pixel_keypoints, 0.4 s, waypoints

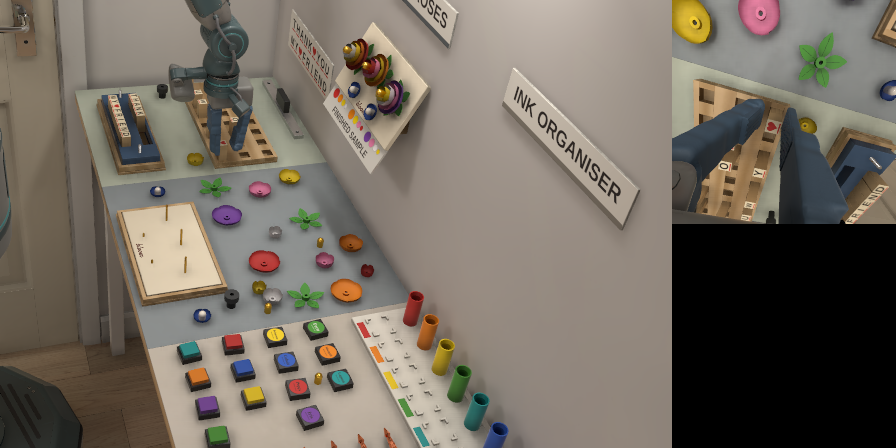R -240 -159 1742, -13 77 62, -93 13 -36, 26. Base. Camera 1886, 13 -77 -62

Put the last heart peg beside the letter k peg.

R385311503 B500500500
